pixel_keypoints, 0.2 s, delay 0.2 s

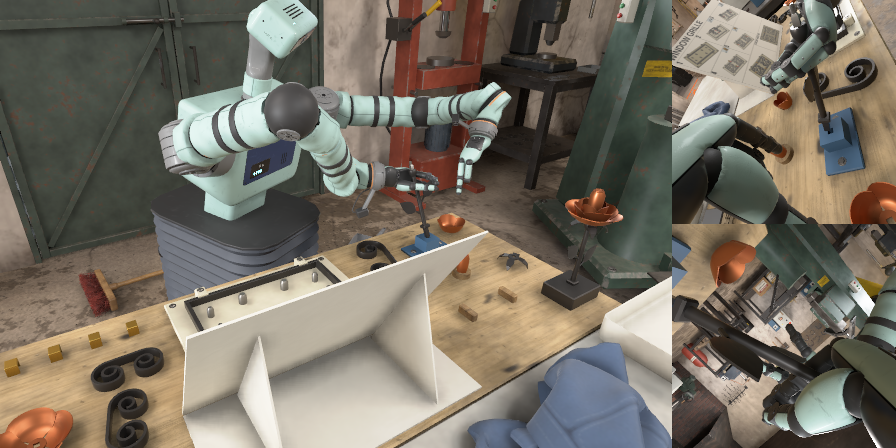R 217 -83 1042, 86 28 -43, 51 -38 77, 0, tips 12 35 105, 18 42 106, 3 41 105. L 305 -95 1114, -3 88 47, 46 -41 79, 58, tips 13 9 104, 13 -86 105, 5 -37 63. Base. Camera 576, 1 -88 -47

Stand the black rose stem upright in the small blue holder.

R550422493597447496600443496t501504498i500496499m500499500 L641381502622447491621457502t500486500i500520501m500500500 B500500500
